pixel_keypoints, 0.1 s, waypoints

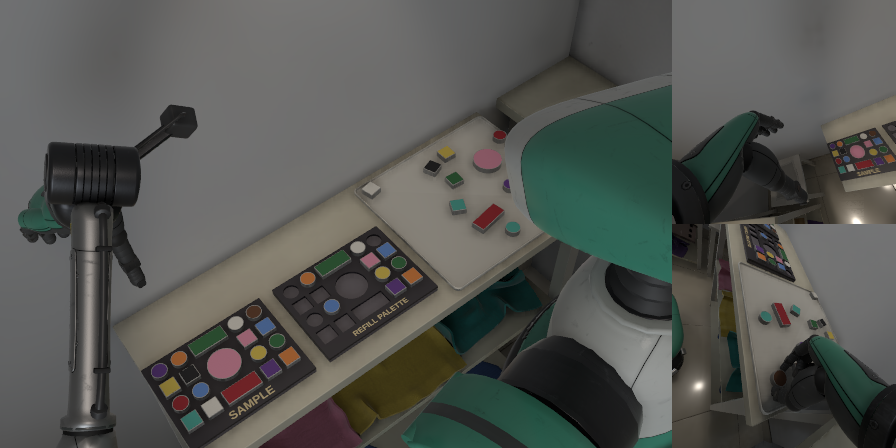R 415 -57 1414, 8 64 76, -100 2 10, 14, tips 15 26 124, 15 67 125, 6 43 73, -10 40 65, -21 39 59. L -249 26 820, 7 64 77, 74 48 -47, 96, tips 15 12 123, 21 -106 124, 4 -106 125, -13 -107 122, -28 -104 102. Base. Camera 1096, -7 -64 -77

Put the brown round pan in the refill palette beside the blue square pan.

R733382500728452500718452499t501511498i501490498m500500497r500500497l501500497 L229419501301576500236496501 B500500500
